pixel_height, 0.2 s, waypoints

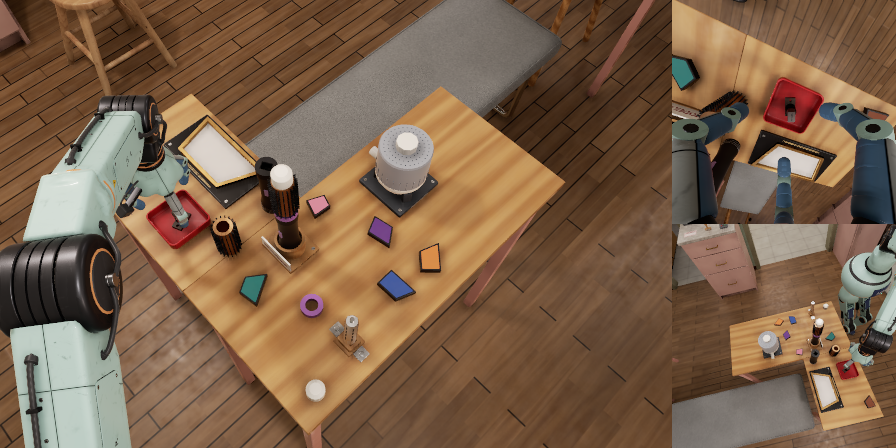R -300 953 533, -1 100 0, -60 -1 80, 89, tips 0 -53 146, 45 27 147, -45 26 146. Base. Camera 1084, 1 89 46, 100 -2 0

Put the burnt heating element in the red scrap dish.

R163218161499501500501t500500500i500500500m500500500 B500500500
